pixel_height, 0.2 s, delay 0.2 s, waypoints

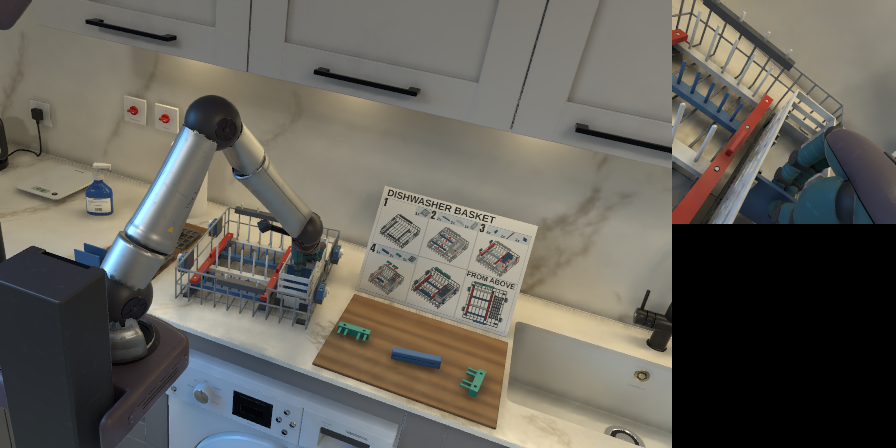R 9 807 1247, -4 100 9, 16 -8 98, 2, tips 14 39 125, 22 56 126, 6 56 126, -10 43 56, -22 42 51. Base. Camera 900, 6 47 88, 99 -13 0

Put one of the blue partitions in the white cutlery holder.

R298269093499501501515t501492499i501506499m500507499r500499504l501498505 B500500500
